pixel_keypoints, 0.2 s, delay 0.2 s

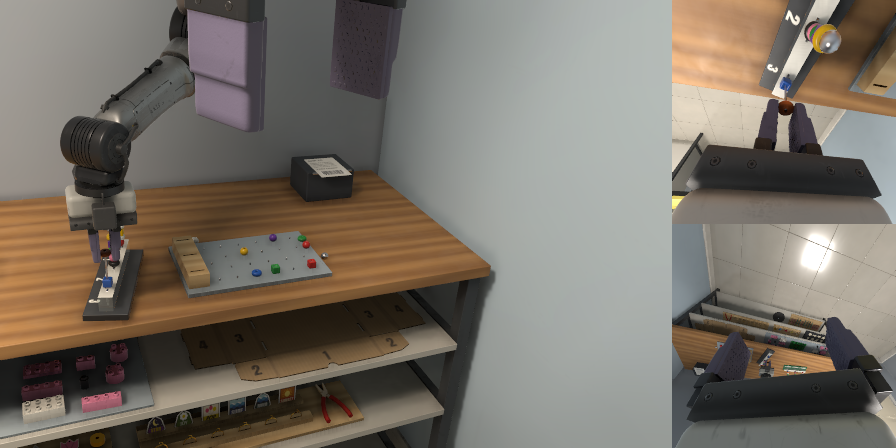R -18 -75 343, -8 90 43, -62 29 -73, 94. L -360 40 1001, -8 90 43, 91 -11 40, 17. Base. Camera 610, 8 -90 -43

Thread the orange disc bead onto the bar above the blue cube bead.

L266460515278563511265565517
